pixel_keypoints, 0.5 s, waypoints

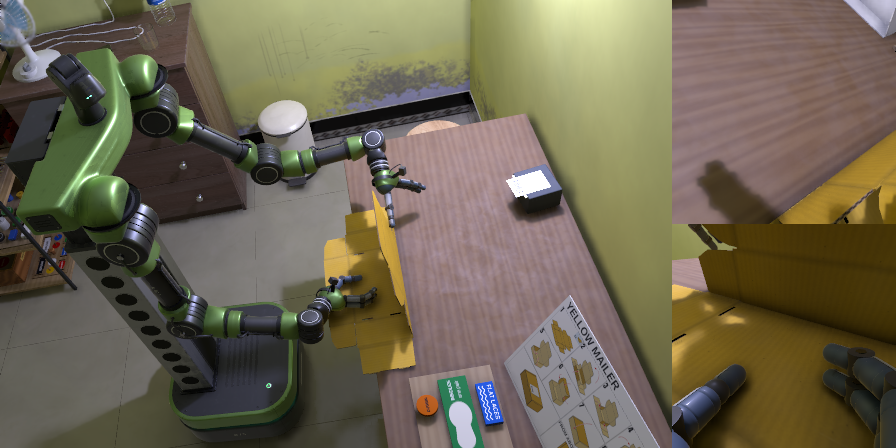R 87 186 1866, 86 -29 41, 50 49 -71, 61, tips 0 -39 145, 12 39 147, -12 39 148. L 229 -46 1921, 65 75 14, -50 56 -66, 126, tips 0 105 126, 12 -103 129, -12 -102 129. Base. Camera 2339, -16 -62 -77

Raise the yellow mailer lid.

R493609506522579505536605501t500498501i500500500m500501499 L516450512537508513552465514t500501498i500500500m500499500 B500500500
